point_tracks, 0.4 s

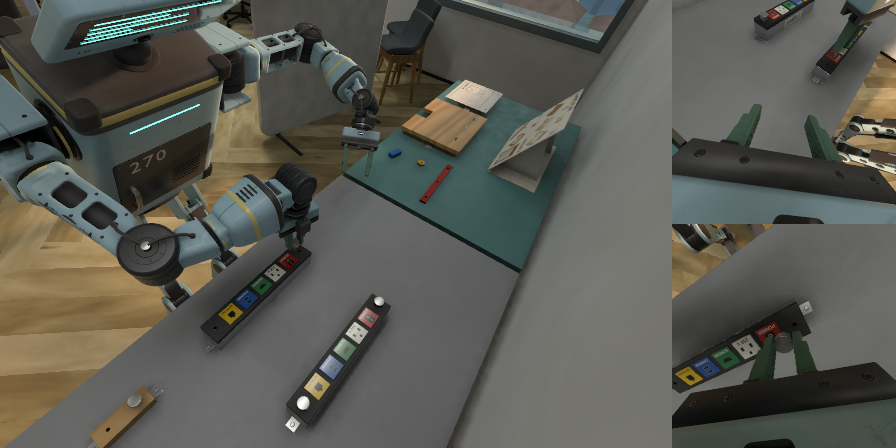R -109 47 887, -11 66 74, 78 -41 47, 24. L 59 -162 1022, -15 99 -4, -99 -15 2, 60. Base. Camera 805, 10 -67 -74
0: (294.3, 209.3, 0.798)
1: (286.4, 244.4, 0.877)
2: (300.4, 237.2, 0.898)
10: (360.5, 130.8, 1.027)
11: (341.5, 167.5, 1.023)
12: (367.7, 171.5, 1.022)
base: (0.000, 0.000, 0.000)

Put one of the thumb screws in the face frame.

0: (299.3, 209.3, 0.819)
1: (295.2, 241.6, 0.904)
2: (301.4, 238.3, 0.914)
10: (360.5, 130.8, 1.027)
11: (341.4, 167.5, 1.023)
12: (367.6, 171.5, 1.021)
